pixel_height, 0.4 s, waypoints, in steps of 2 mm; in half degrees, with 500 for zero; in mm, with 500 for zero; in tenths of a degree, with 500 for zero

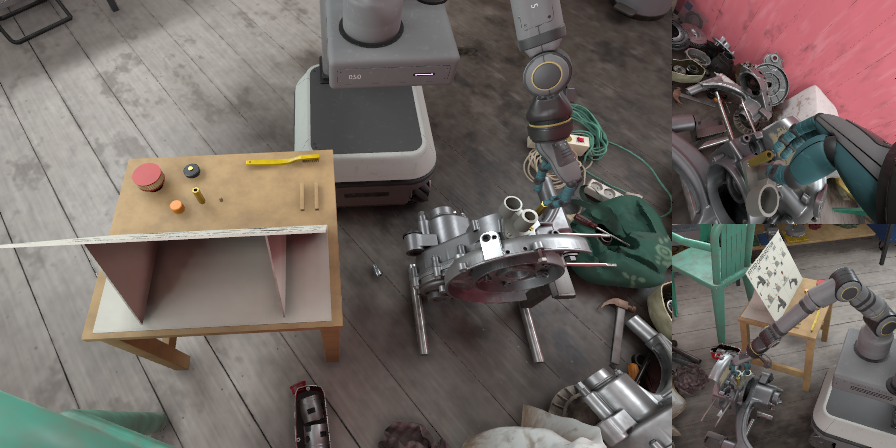R 373 586 384, -2 100 -6, 45 -5 -89, 17, tips 13 25 104, 20 54 105, 5 55 105. Base. Camera 1099, -1 88 48, 100 1 0

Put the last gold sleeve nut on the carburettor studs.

R543191258500500500501t500498500i500501500m500501500 B500500500
